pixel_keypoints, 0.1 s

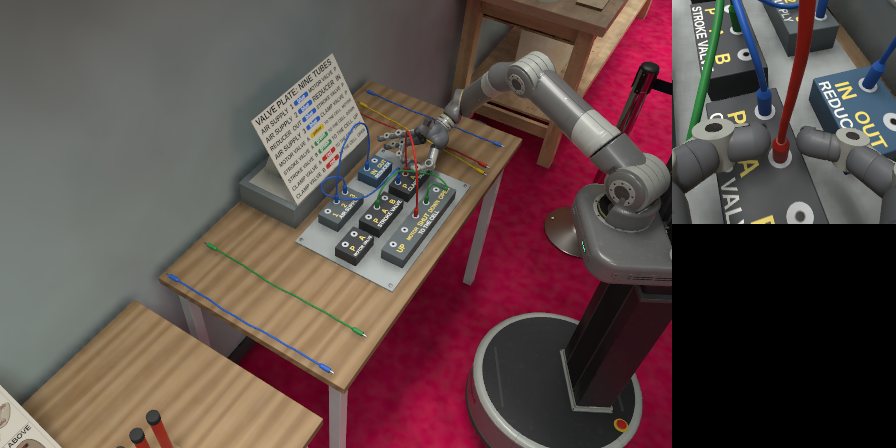R 229 -194 2089, -69 73 4, -60 -59 54, 17, tips 0 -21 158, 30 124 157, 0 19 160, -30 124 157. Base. Camera 2344, 0 -67 -74

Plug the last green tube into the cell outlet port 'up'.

R593371500571414501565407499t500501500i500500500m500500500r500500500 B500500500
